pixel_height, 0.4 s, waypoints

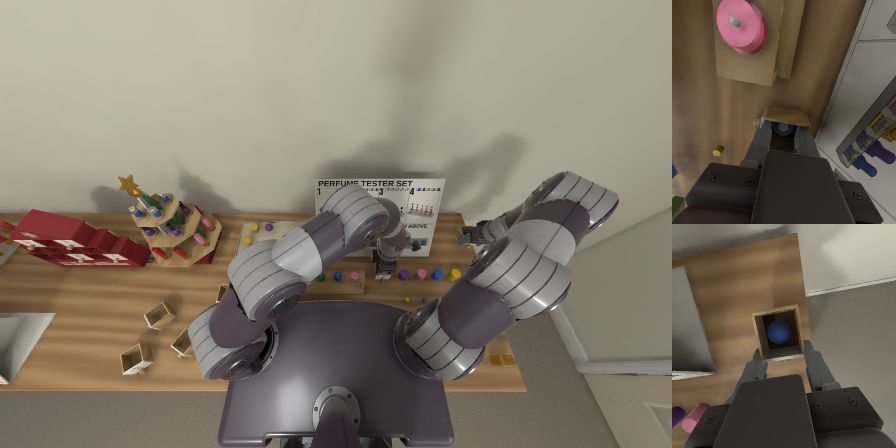R 491 727 393, 0 97 26, 100 0 1, 52. L 157 748 301, 0 100 0, 0 0 100, 34. Base. Head 0 57. Camera 787, 0 84 54, 100 0 0

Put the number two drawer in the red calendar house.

R469241060500500500490 L382263072500500500494 B500500500
